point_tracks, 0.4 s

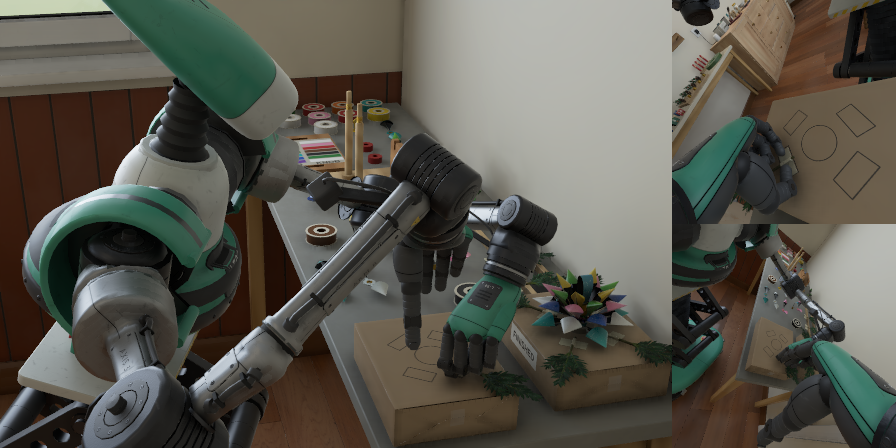R 84 90 1010, 0 91 42, 10 -42 90, 96, tips 15 -12 123, 21 106 124, 4 106 125, -13 107 122, -28 104 102. L 175 201 1282, 0 91 42, 65 -31 69, 5, tips 18 -32 106, 18 -61 108, 6 -43 74, -10 -40 66, -21 -39 60. Base. Camera 774, 0 -91 -42
0: (417.5, 204.8, 0.960)
1: (412.2, 336.4, 0.958)
2: (414.9, 282.0, 1.063)
3: (0.015, -0.012, 0.123)
4: (0.021, 0.106, 0.124)
5: (0.004, 0.106, 0.125)
6: (-0.013, 0.107, 0.122)
7: (-0.028, 0.104, 0.102)
10: (469.7, 293.8, 1.232)
11: (469.2, 367.7, 1.290)
12: (459.0, 375.5, 1.273)
13: (0.018, -0.032, 0.106)
14: (0.018, -0.061, 0.108)
15: (0.006, -0.043, 0.074)
16: (-0.010, -0.040, 0.066)
17: (-0.021, -0.039, 0.060)
base: (0.000, 0.000, 0.000)

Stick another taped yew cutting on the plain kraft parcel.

0: (417.4, 204.7, 0.960)
1: (412.2, 336.3, 0.958)
2: (414.9, 281.9, 1.063)
10: (469.5, 296.6, 1.233)
11: (469.1, 370.2, 1.292)
12: (458.7, 378.1, 1.275)
